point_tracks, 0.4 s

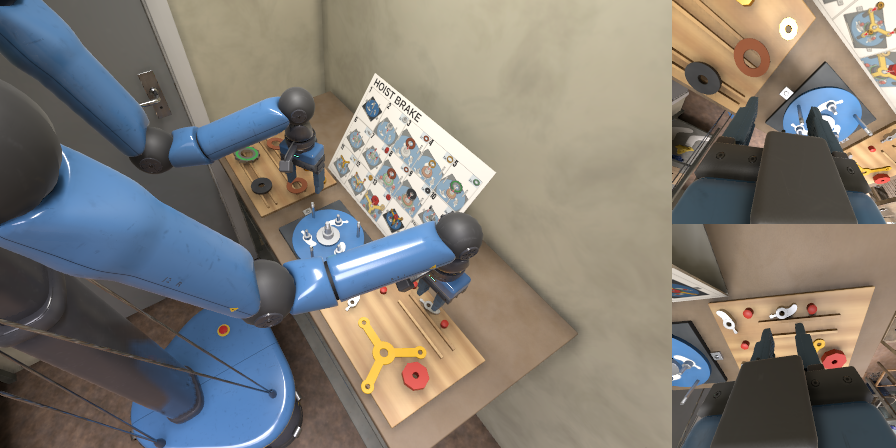R 199 152 767, 1 60 80, 59 64 -49, 32. L -78 -108 932, 1 61 80, 88 38 -30, 71. Base. Camera 790, -1 -60 -80
0: (442.7, 266.8, 0.671)
1: (421.2, 286.4, 0.780)
2: (439.0, 304.8, 0.755)
10: (300.3, 144.0, 0.837)
11: (319.9, 186.8, 0.919)
12: (289.5, 174.6, 0.946)
base: (0.000, 0.000, 0.000)

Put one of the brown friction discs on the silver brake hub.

0: (442.8, 266.9, 0.671)
1: (421.2, 286.5, 0.780)
2: (439.2, 305.1, 0.754)
10: (289.1, 134.7, 0.894)
11: (308.6, 175.5, 0.976)
12: (280.3, 164.2, 1.003)
